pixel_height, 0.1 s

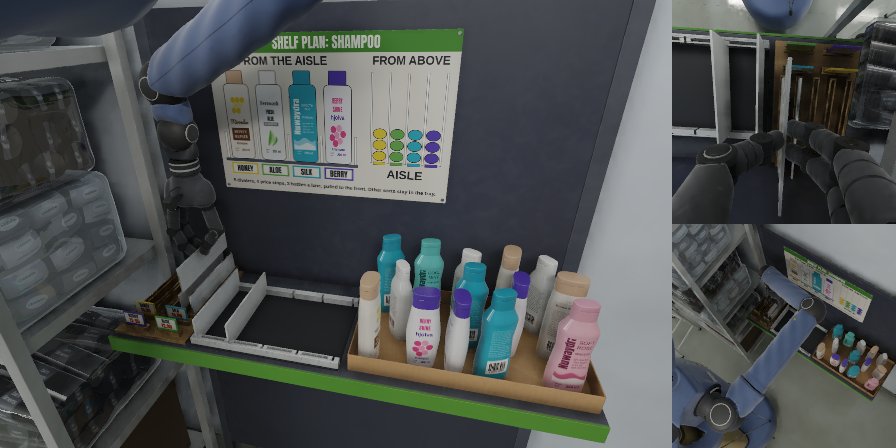R -320 451 804, -1 100 0, -97 -1 24, 0, tips 0 -10 176, 15 10 177, -15 10 177. Base. Camera 605, -1 45 90, 100 2 0

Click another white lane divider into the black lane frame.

R221252152499500501500t500527485i500478489m500480490 B500500500
